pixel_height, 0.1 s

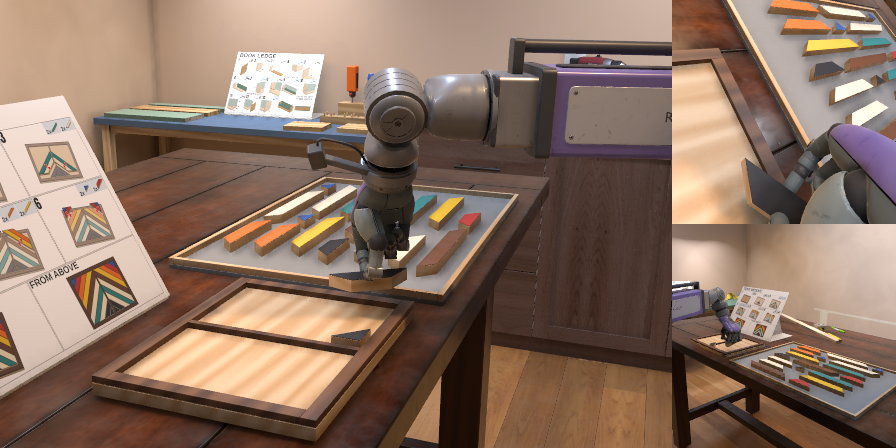R 44 336 947, 3 97 -26, -10 26 96, 3, tips 17 30 105, 18 63 105, 7 33 70, -8 28 64, -17 31 56. Base. Camera 392, 0 27 96, 100 -1 0

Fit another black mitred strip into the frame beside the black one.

R354299052498480501497t500509494i501491496m500500500r500500499l500500500 B500500500
